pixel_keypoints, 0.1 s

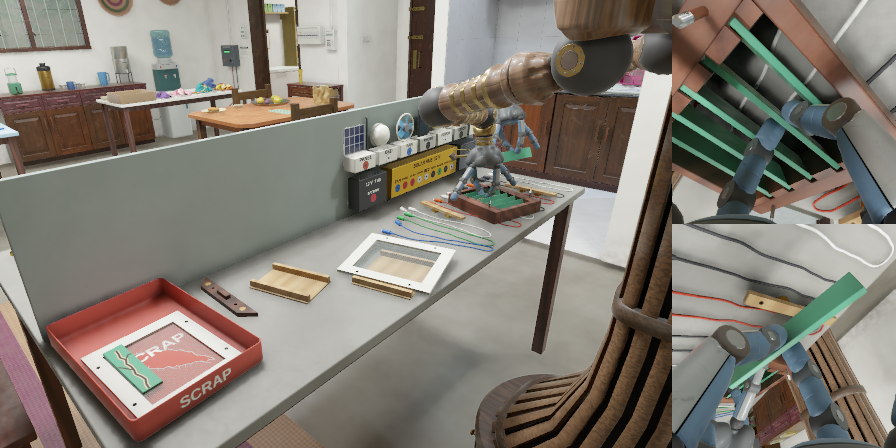R 705 -292 1774, 19 98 -2, 41 -10 -90, 1, tips 0 -10 180, 125 0 172, 0 11 180, -128 0 171. L 539 -107 1630, 10 96 28, -46 -20 86, 4, tips 0 11 179, 145 0 158, 0 -13 179, -146 0 158. Base. Camera 1397, -3 -92 -39

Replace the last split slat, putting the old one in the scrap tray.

R670344500675388497677387503t500507497i501500500m500490494r500500500 L645405501645453497648453503t500496498i492500506m500508496r508500506 B500500500
